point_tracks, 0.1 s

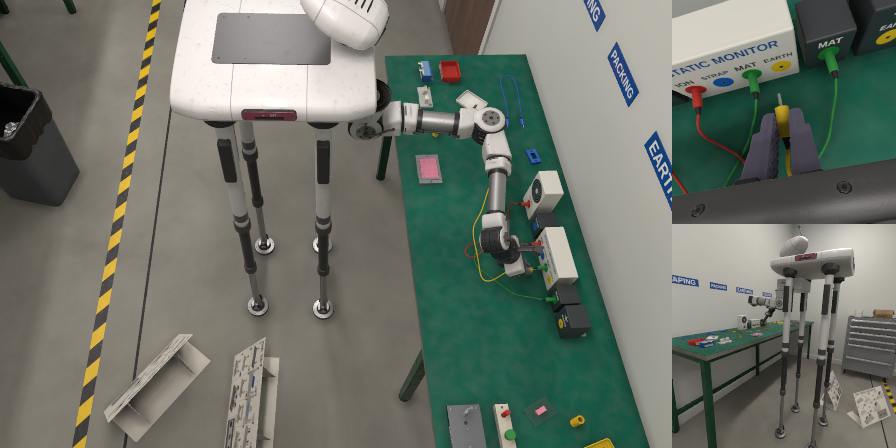R 564 132 1650, 62 39 68, 1 86 -51, 11. Base. Camera 2375, 3 -51 -86
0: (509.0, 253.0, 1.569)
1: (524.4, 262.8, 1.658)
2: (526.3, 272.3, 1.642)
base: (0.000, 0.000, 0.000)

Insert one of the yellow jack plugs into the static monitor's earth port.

0: (513.2, 262.6, 1.602)
1: (528.5, 273.0, 1.689)
2: (529.9, 279.0, 1.679)
